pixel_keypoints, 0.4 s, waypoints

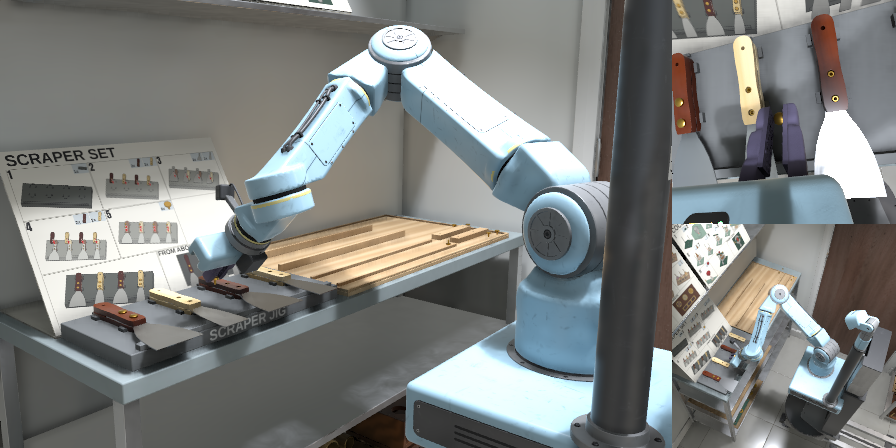R -183 74 1034, -54 60 58, 65 -14 75, 10. Base. Camera 363, 0 -98 -20

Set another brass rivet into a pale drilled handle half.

R402513471360585476371581469 B500500500
